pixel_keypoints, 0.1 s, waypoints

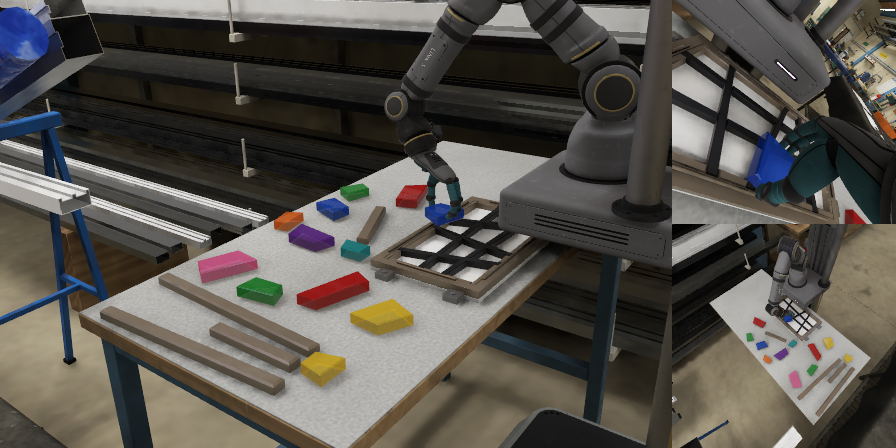R 210 -30 1346, 4 92 39, 54 31 -79, 48, tips 13 8 105, 18 68 105, 3 68 105. Base. Camera 575, -4 -92 -39

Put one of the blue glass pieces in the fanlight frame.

R619386510606469502629477518t501515499i500491499m500494499 B501500500
